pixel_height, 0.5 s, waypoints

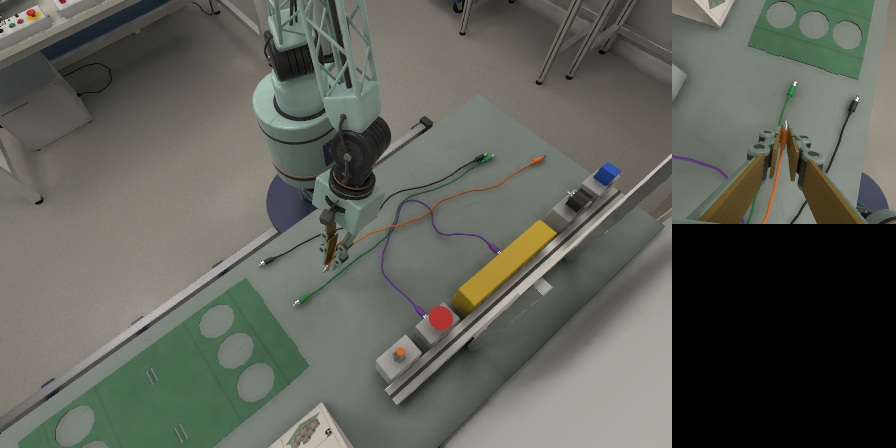R -78 876 374, -23 94 -25, -74 -1 67, 12. Base. Camera 953, -7 88 47, 100 8 0

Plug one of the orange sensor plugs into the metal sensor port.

R347283102500432499488 B500500500
